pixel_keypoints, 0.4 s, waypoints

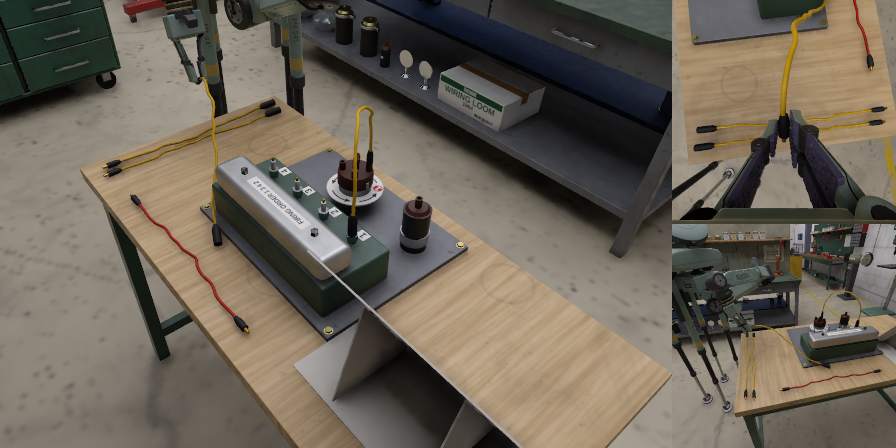R -349 -377 1418, 17 90 39, -86 33 -39, 14. Base. Camera 864, 1 -74 -67

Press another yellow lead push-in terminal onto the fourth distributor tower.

R395224468414297439406299443 B500500500
